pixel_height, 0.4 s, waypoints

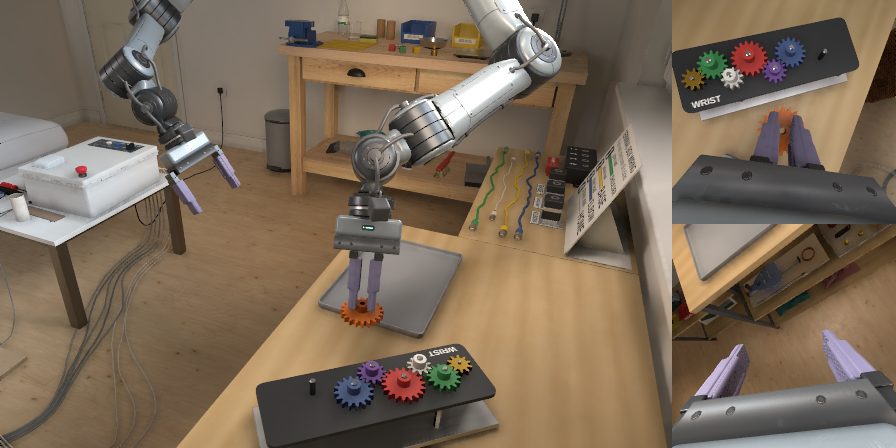R -243 446 952, 52 84 -16, -62 24 -75, 94. L 47 451 603, -8 86 -50, -99 0 15, 17. Base. Camera 573, 1 47 88, 100 -2 0

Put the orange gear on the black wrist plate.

R214194126 L325337131499505500483 B500500500
